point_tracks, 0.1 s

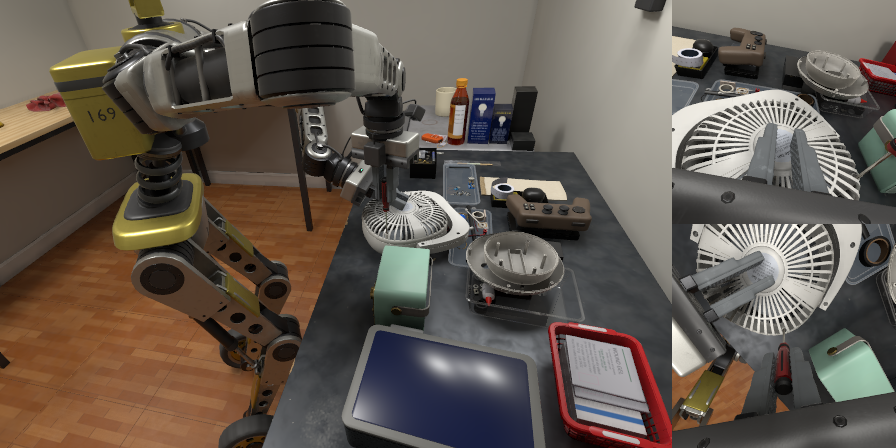R 95 -58 705, 10 82 57, 81 27 -52, 14. L 141 -49 802, 88 46 -11, -38 56 -74, 16. Base. Camera 1271, -8 -82 -57
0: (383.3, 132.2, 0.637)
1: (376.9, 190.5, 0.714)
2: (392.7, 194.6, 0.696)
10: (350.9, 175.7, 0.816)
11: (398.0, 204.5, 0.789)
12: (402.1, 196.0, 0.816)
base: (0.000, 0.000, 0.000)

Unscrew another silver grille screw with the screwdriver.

0: (384.3, 135.6, 0.639)
1: (379.7, 195.6, 0.709)
2: (390.6, 195.2, 0.706)
10: (351.3, 177.8, 0.820)
11: (397.6, 207.5, 0.796)
12: (401.7, 199.1, 0.822)
